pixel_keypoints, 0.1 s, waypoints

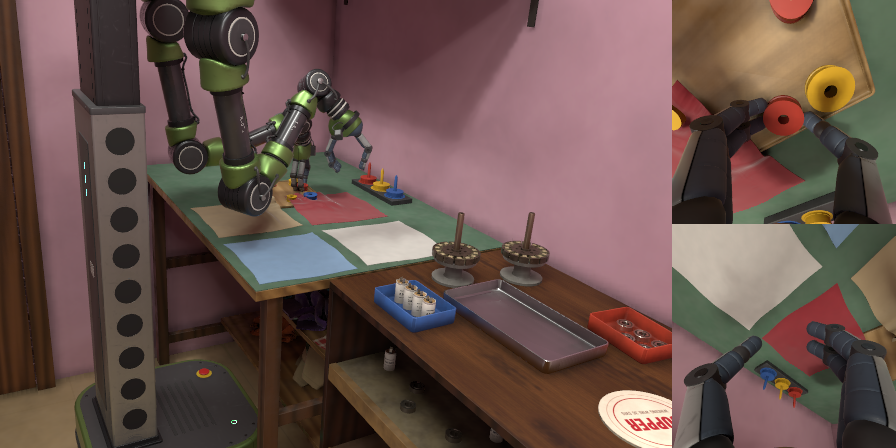R 37 -161 1770, 11 88 46, -98 2 19, 49, tips 0 -34 145, 12 33 146, -12 33 146. L -113 -130 2119, -6 94 35, 26 -32 91, 38, tips 0 29 145, 12 -26 147, -12 -26 147. Base. Camera 1445, 6 -94 -35

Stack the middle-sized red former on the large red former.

R508348500523410500501411500t500500500i500501500m500501500 L466386500466437497463442503t500500500i500503500m500503500 B500500500
